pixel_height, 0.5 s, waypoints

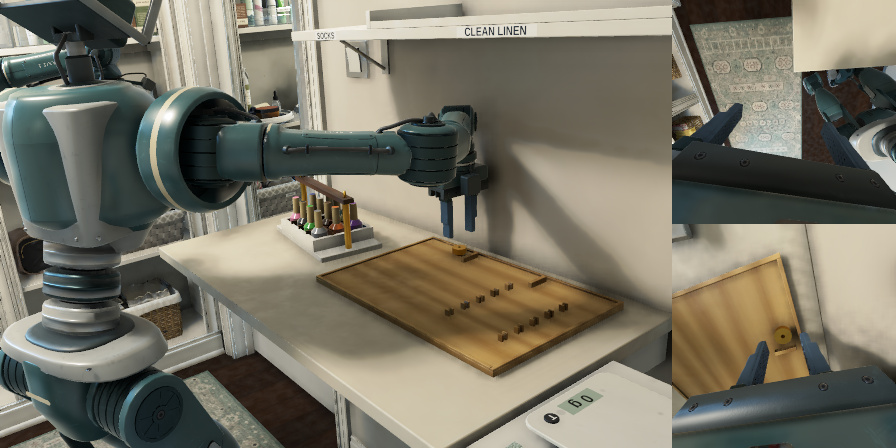R 210 419 1172, 0 100 -1, 86 0 50, 44. L -495 252 1371, 0 100 0, 30 0 -95, 110. Base. Camera 483, -2 32 95, 100 8 0

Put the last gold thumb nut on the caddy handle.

R459245027 L119149231 B500500500
